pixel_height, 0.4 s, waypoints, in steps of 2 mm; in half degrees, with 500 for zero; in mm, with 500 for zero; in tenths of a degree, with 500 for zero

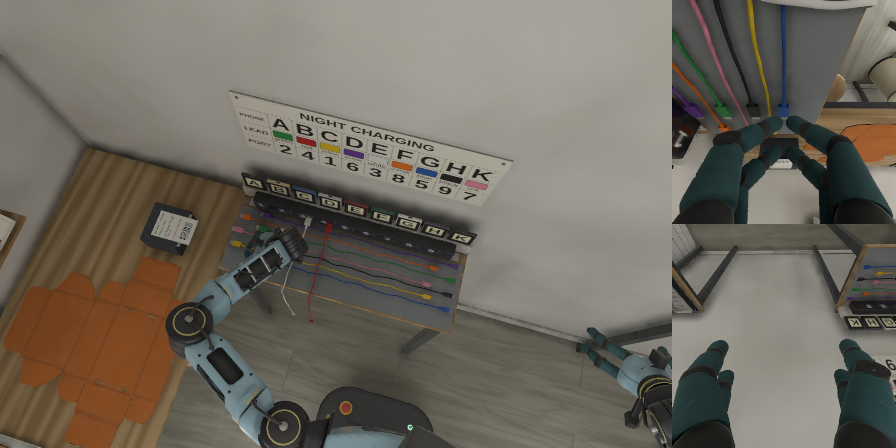R 552 998 93, 16 82 55, -96 0 28, 112, tips 19 -66 131, 19 66 131, -19 66 131, -19 -66 131. L -226 1321 385, -53 84 15, -28 0 -96, 2, tips 19 10 131, 19 -9 131, -19 -10 131, -19 9 131. Base. Camera 2227, 0 94 33, 100 0 0

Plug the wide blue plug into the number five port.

R623350615500500500500t500500500i500500500m500500500r500500500 L253253439501500499501t500500500i500500500m500500500r500500500 B500500500
